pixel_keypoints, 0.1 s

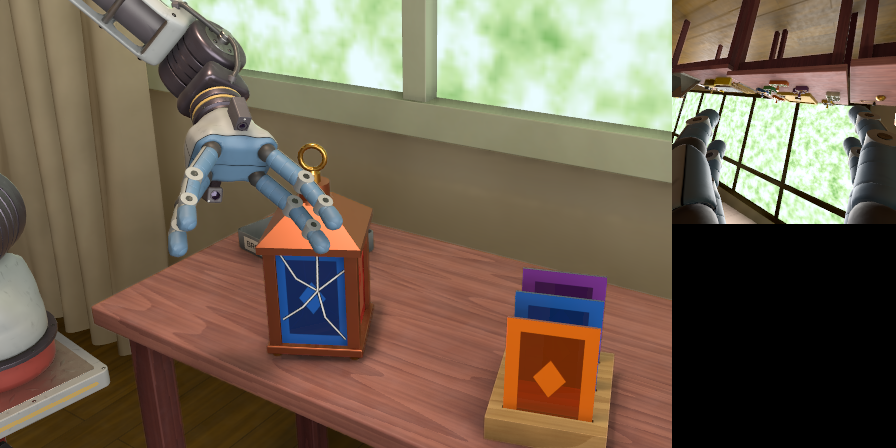R -77 6 816, 30 75 -59, 89 0 46, 126, tips 18 -74 147, 18 74 147, -18 74 147, -18 -74 147. Base. Camera 658, -4 -91 -40

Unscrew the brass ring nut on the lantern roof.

R392375503347507506487501502t500501500i500499500m500499500r500501500
